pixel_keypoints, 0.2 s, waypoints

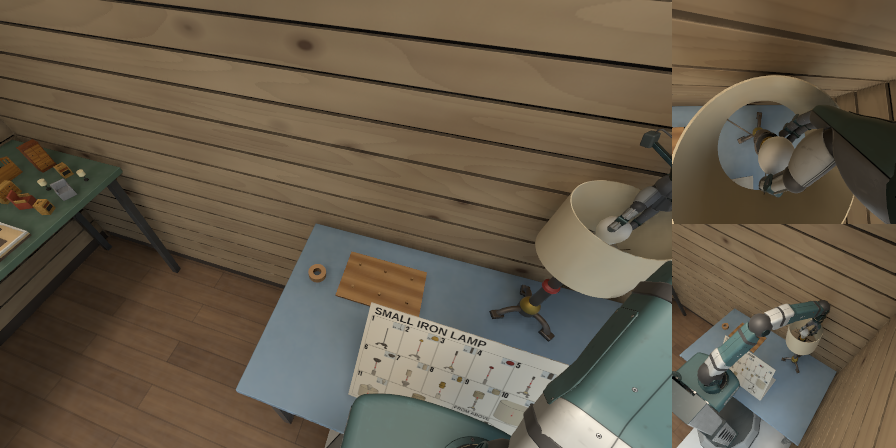R 591 9 666, -54 72 44, 71 10 70, 64, tips 15 7 125, 24 86 126, 7 86 125. Base. Camera 1693, 0 -63 -78

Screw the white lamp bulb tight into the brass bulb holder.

R814424528783508494771501508t500500500i500500500 B500500500
